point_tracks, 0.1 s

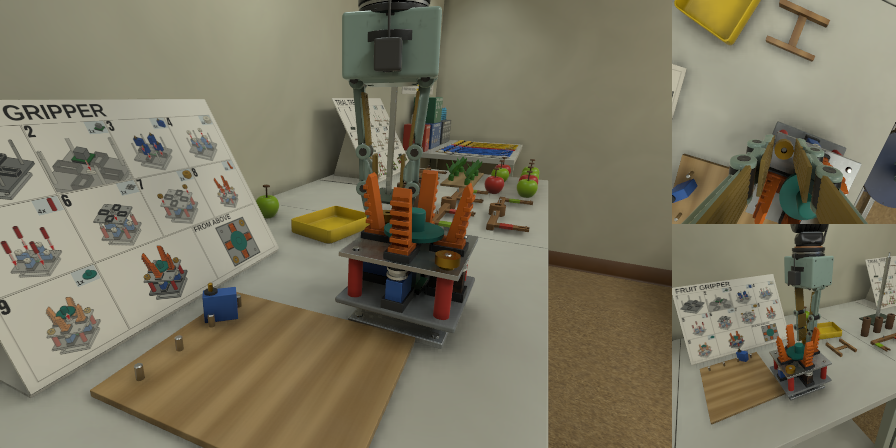R 74 -30 563, 0 97 25, 97 5 -22, 30. Base. Camera 278, 2 -95 -31
0: (389.6, 113.9, 0.533)
1: (369.5, 201.0, 0.568)
2: (404.9, 202.4, 0.557)
base: (0.000, 0.000, 0.000)

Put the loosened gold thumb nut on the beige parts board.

0: (390.1, 113.9, 0.530)
1: (371.3, 199.9, 0.574)
2: (403.5, 204.0, 0.548)
